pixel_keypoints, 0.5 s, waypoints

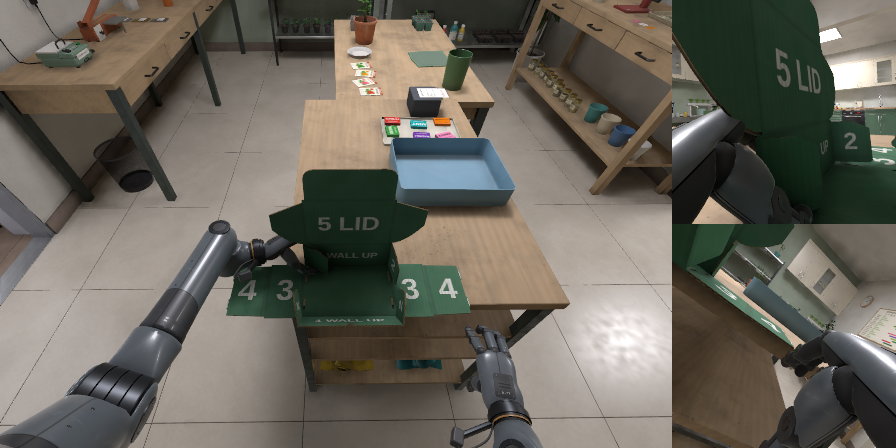R 298 292 672, 9 17 98, 14 -98 15, 96, tips 16 -13 122, 29 104 124, 6 107 125, -18 107 121. L -39 81 764, 81 47 36, -50 86 -1, 55, tips 20 -11 121, 27 -83 125, 6 -83 125, -16 -84 121. Base. Head 0 49. Camera 1438, 0 -66 -75

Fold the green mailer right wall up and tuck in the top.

R652706535629725529633644529t500500501i500502500m500500500r500500500 L441518514475573515492528514t481512497i500499500m500500500r500500500 B500500500
